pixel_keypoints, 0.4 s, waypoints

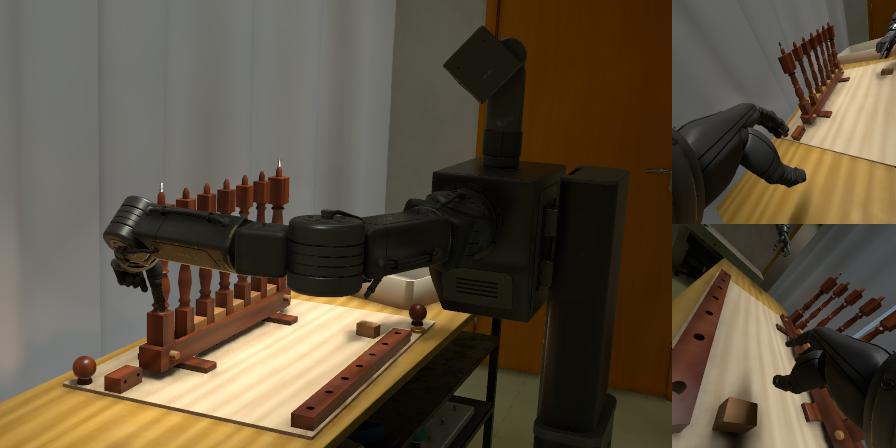R 67 159 2071, -31 95 -4, -70 -26 -66, 20, tips 10 31 105, 19 94 102, 5 34 54, -9 33 56, -18 33 50. L -283 109 1395, 13 84 52, 45 42 -79, 54, tips 13 -6 105, 20 -72 106, 5 -72 105, -8 -34 55, -18 -33 50. Base. Camera 658, 4 -98 -19

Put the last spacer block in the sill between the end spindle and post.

R548539513542614514533612515t500500500i500500500m500499500r500500500l501500500 L300507500326621499312585501t500500500i500500500m500500500r500500500l500500500 B500500500
